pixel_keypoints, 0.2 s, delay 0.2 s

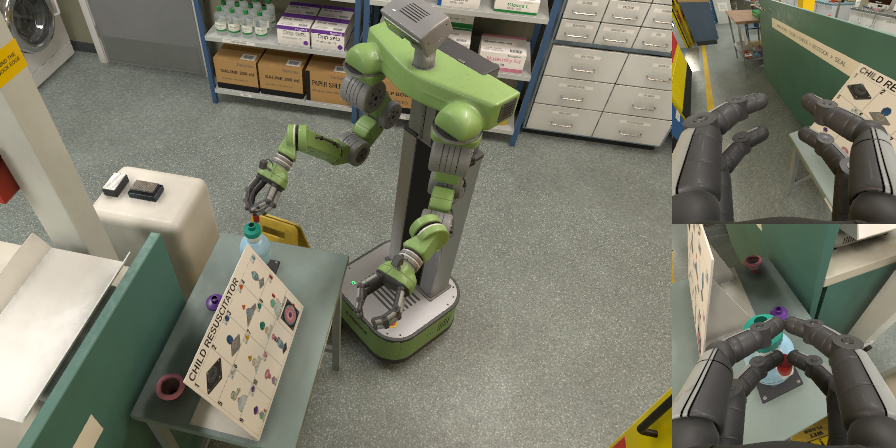R -246 -45 1585, -52 85 -7, -80 -45 40, 0, tips 19 -7 147, 18 8 147, -18 11 146, -18 -8 147. L 74 209 1208, -60 74 -31, -78 -46 42, 29, tips 19 23 146, 18 -22 146, -18 -23 146, -18 23 147. Base. Camera 1392, 0 -67 -74

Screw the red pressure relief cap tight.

R438426502421480500414474503t500504500i500494499m500496499r500505499 L561575500522626501541645499t500499500i500500500m500500500r500500500 B500500500
